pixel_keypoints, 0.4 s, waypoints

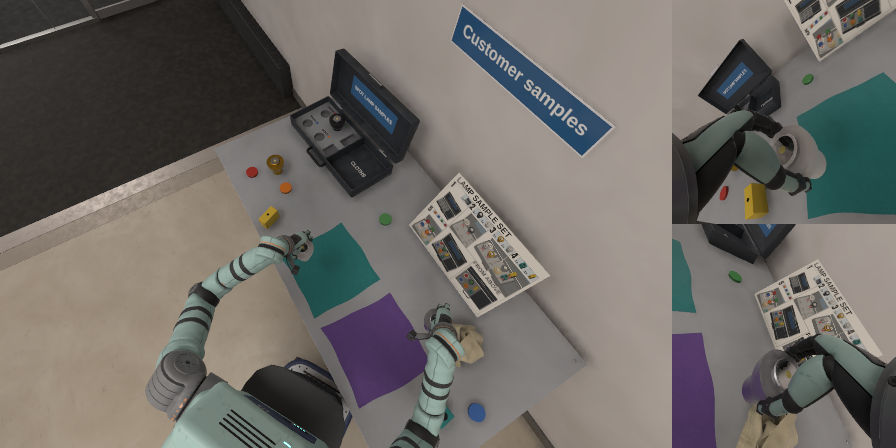R 301 294 992, 2 43 90, 47 -80 38, 63, tips 13 3 104, 18 79 105, 3 78 106. L -113 84 1100, 2 44 90, -55 75 -36, 64, tips 12 -2 105, 18 -80 105, 4 -78 105. Base. Camera 1207, -2 -44 -90

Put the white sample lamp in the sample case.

R609632500594659503601628497t501521500i499483500m500491500 L461514500459548502472524497t502478499i499515501m500509500 B504526485
